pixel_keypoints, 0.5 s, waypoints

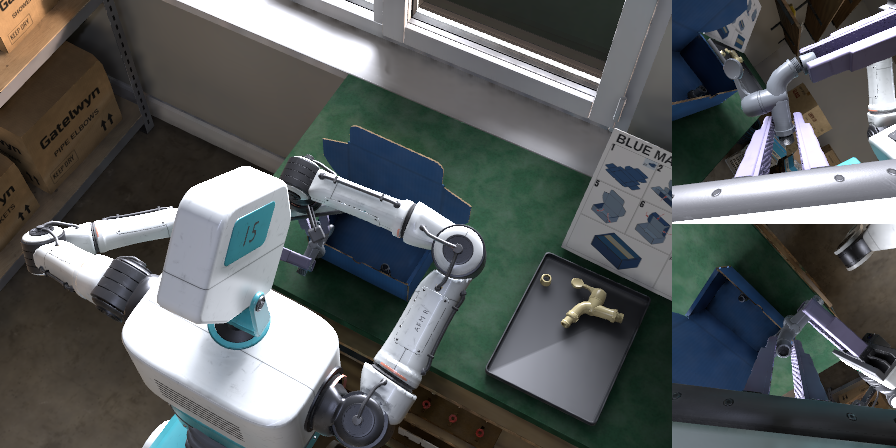R -37 6 1845, 10 33 94, -99 15 5, 22. L -60 79 1890, 91 36 -22, -19 -12 -97, 28. Base. Camera 2549, -3 -52 -85

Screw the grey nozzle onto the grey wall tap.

R473473503486503503476506503 L417525500469557507471558493 B500500500
